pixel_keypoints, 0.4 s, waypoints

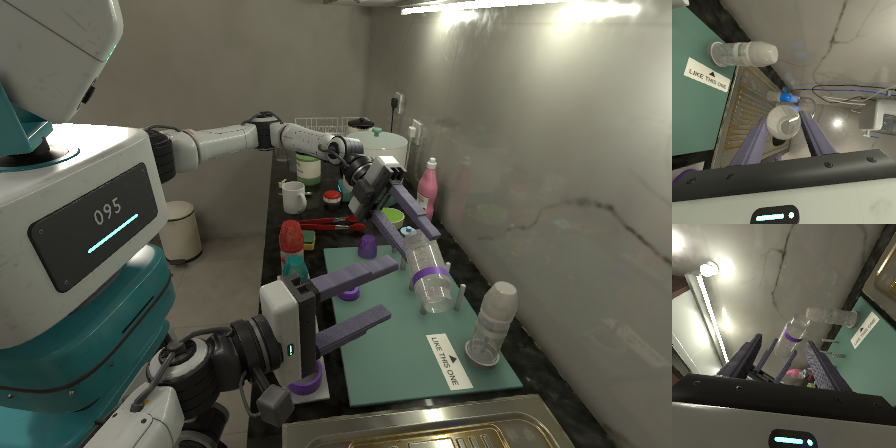R 65 92 465, 85 -25 47, -3 86 51, 78. L 146 37 581, 49 73 -48, 38 -67 -63, 55. Base. Camera 589, 3 -86 -51

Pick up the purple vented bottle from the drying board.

R468648502 L531478442589523439564570411 B499500500
